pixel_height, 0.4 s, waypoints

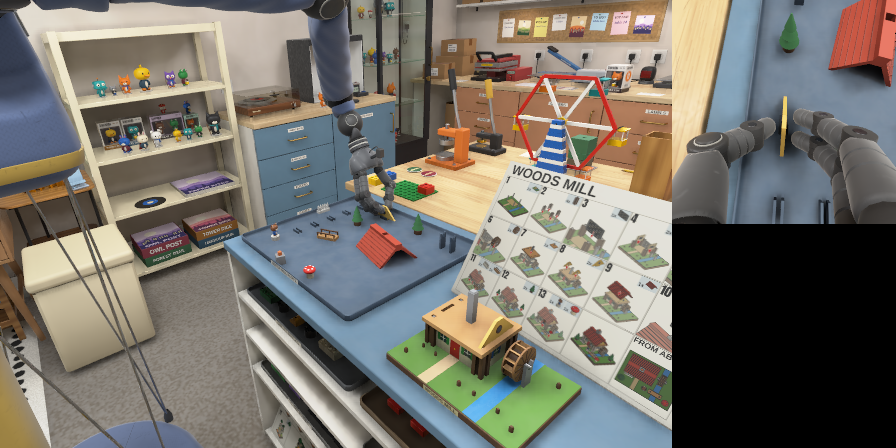R 105 499 1166, 31 86 -41, -80 0 -60, 20, tips 0 -22 177, 15 20 178, -15 21 178. Camera 544, -3 43 90, 100 7 0

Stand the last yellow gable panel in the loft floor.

R381205045500500500488t500507500i500493500m500493500
